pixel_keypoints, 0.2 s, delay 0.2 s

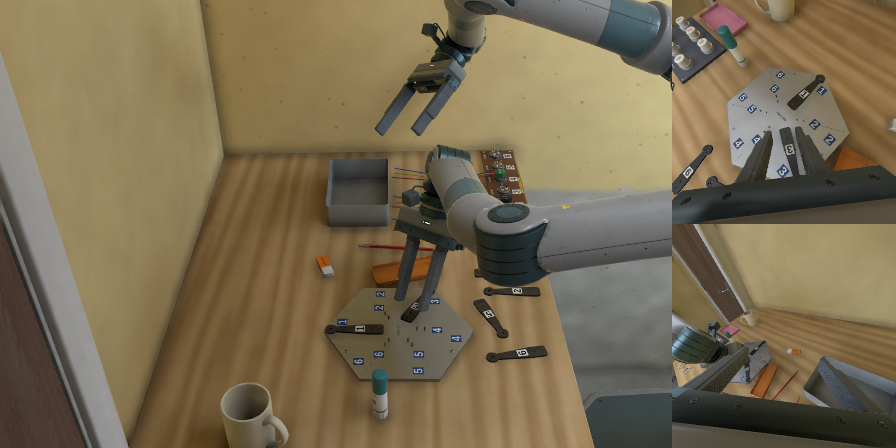R 131 -199 1582, -57 79 -22, -47 -10 87, 128. L 144 142 1439, -24 95 19, -77 -30 56, 42. Camera 1008, -5 -81 -58

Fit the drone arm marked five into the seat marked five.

R593291500582355500543356500 L605509477584589492600610479
